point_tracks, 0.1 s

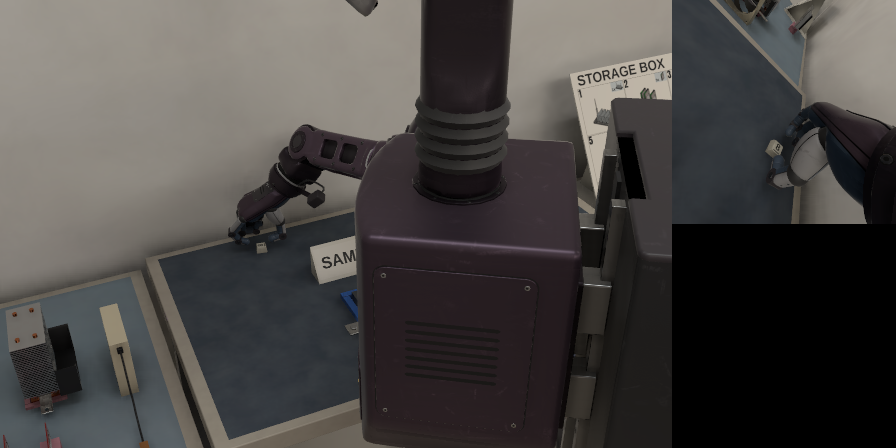R -132 34 1386, -1 79 62, -98 10 -15, 19, tips 14 17 90, 14 61 91, 5 37 62, -8 33 56, -17 33 50. Base. Camera 758, -4 -85 -52
0: (254.6, 185.5, 1.312)
1: (269.4, 241.4, 1.389)
2: (246.6, 243.9, 1.383)
3: (0.014, 0.017, 0.090)
4: (0.014, 0.061, 0.091)
5: (0.005, 0.037, 0.062)
6: (-0.008, 0.033, 0.056)
7: (-0.017, 0.033, 0.050)
base: (0.000, 0.000, 0.000)

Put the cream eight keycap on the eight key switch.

0: (255.9, 190.3, 1.316)
1: (269.4, 245.9, 1.392)
2: (249.0, 248.1, 1.387)
3: (0.014, 0.019, 0.091)
4: (0.014, 0.060, 0.091)
6: (-0.008, 0.034, 0.056)
7: (-0.018, 0.033, 0.050)
